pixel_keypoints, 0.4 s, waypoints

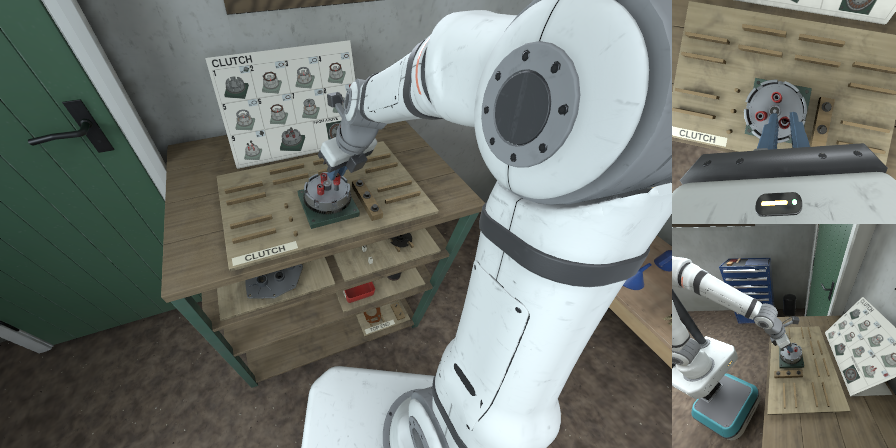R 1 -122 690, -24 34 91, 82 -43 38, 16. Camera 569, 0 -66 -76

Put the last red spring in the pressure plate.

R514380507494427508505421504
